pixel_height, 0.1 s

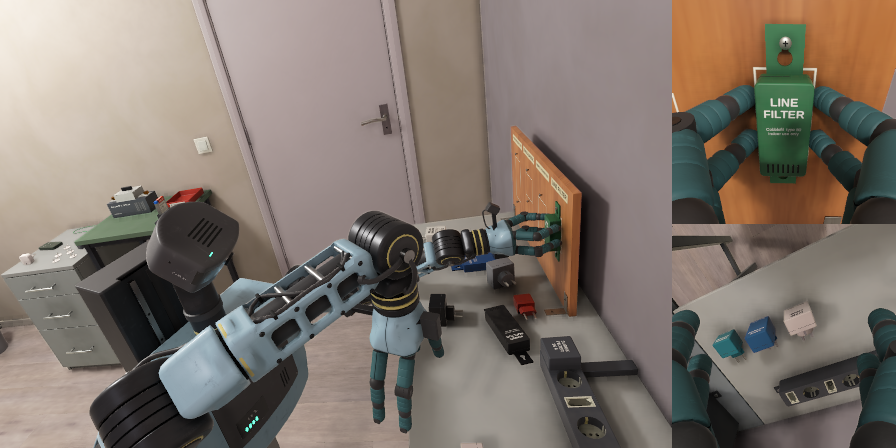R 5 463 428, 0 100 0, 51 0 86, 112, tips 19 -66 131, 19 66 131, -19 66 131, -19 -66 131. L 371 507 818, 99 -6 -12, -13 0 -99, 36, tips 18 26 130, 19 -26 131, -19 -26 131, -19 26 131. Base. Camera 688, -9 43 90, 98 21 0

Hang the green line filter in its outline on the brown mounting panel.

R410378225500500500500 L548229182500500500524t500514501i500487500m500487500r500514500 B500500500
